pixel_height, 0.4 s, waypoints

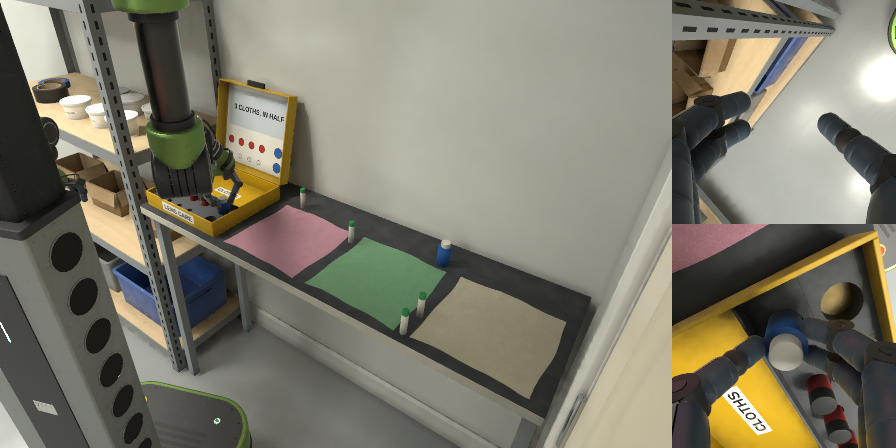R -308 651 1118, 0 100 0, -83 0 -56, 25, tips 0 -22 145, 12 20 147, -12 21 146. L -684 635 1039, 3 88 48, -6 48 -88, 50, tips 0 34 145, 12 -32 147, -12 -32 147. Base. Camera 718, 1 54 84, 100 -2 0

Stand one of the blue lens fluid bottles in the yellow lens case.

R222199067500500500504t500498500i500503500m500503500 L074207082500500500501t500500500i500500500m500500500 B500500500
